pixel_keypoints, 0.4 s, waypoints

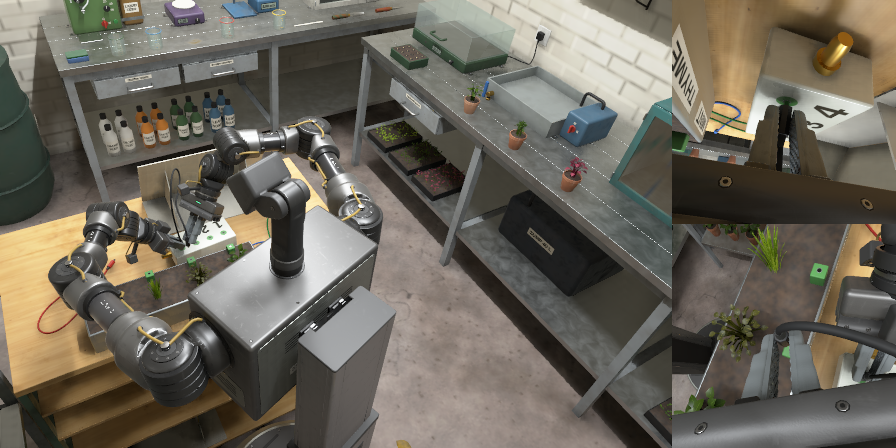R -408 39 1454, -38 92 12, -86 -40 32, 12. L -477 60 1585, 46 27 85, -63 -57 52, 12. Base. Camera 1257, 7 -72 -69

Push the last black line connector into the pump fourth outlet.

R369460500356522501351517499 L315518507342529504346536508 B500500500
